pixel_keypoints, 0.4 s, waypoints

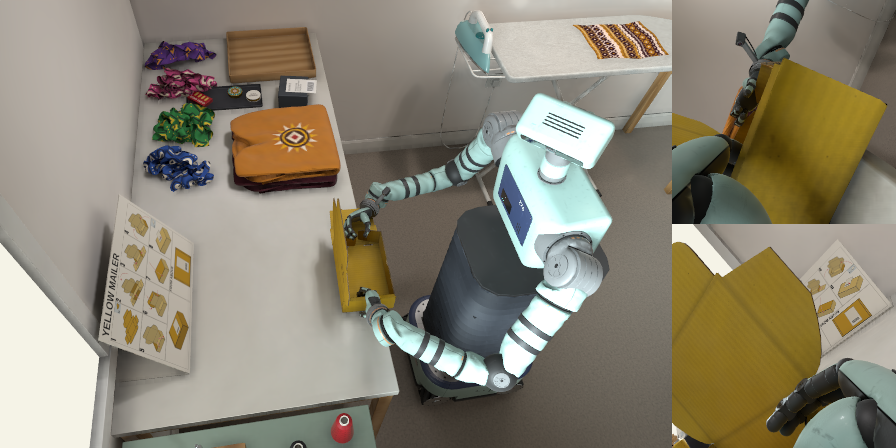R 72 35 1584, 13 78 -61, -98 2 -18, 21, tips 17 23 103, 18 53 104, 7 59 105. L 75 236 1494, -40 35 85, 2 93 -37, 32, tips 13 -17 104, 18 -61 105, 4 -61 105. Base. Camera 1368, 4 -59 -81

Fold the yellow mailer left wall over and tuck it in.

R516473504527517503517518505t497501500i500500500m497496499 L544607499525632501524609498t500500500i500503500m499500500 B500500500
